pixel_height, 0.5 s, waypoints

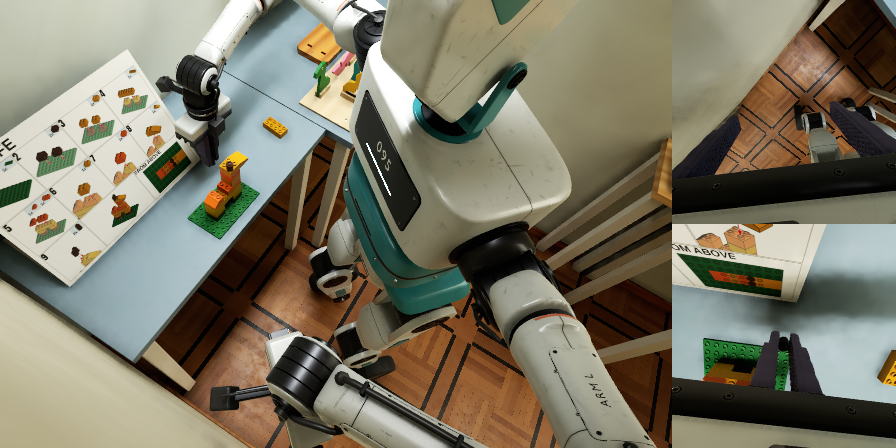R -175 860 624, -1 100 0, 52 0 86, 14. L 38 692 62, 0 100 0, -33 0 94, 128. Base. Camera 927, 14 87 47, 99 -16 0

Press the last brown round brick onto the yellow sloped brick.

R216149169500500499486 L289400235 B499500500
